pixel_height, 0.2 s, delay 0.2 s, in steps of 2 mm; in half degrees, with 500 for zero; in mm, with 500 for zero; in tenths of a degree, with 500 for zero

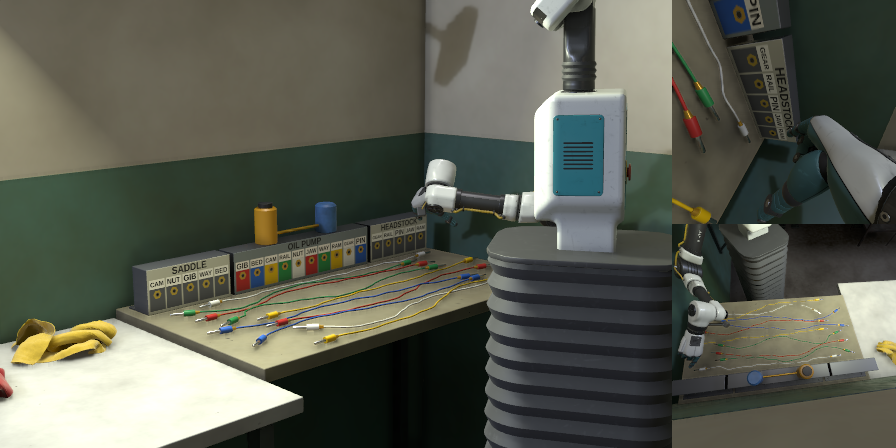R 272 506 2543, 46 72 52, -73 -2 68, 72, tips 15 -12 123, 15 105 124, 6 43 74, -10 40 66, -21 39 60. Base. Camera 1442, 0 20 98, 100 1 0

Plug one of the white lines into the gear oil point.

R436221466497503500501t500500500i501500501m500500500r500500500l500500500 B500500500
